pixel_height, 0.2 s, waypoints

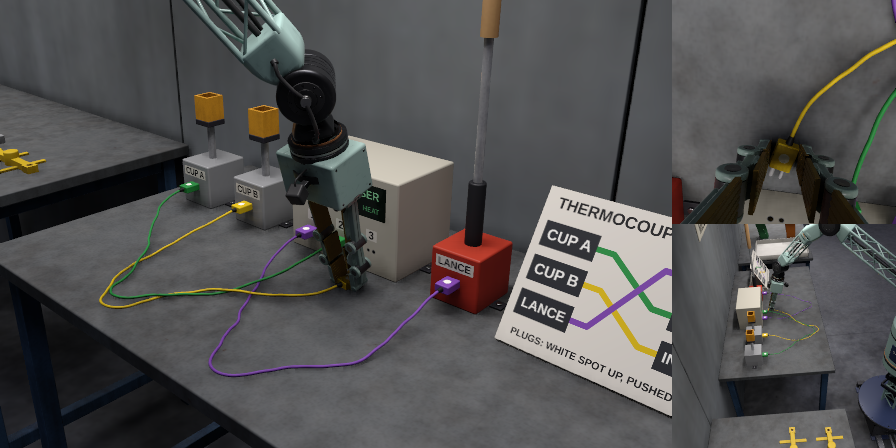R 17 555 1092, 18 96 19, -74 0 68, 33. Base. Camera 585, 0 39 92, 100 0 0

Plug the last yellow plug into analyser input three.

R345271029500508500500 B500500500
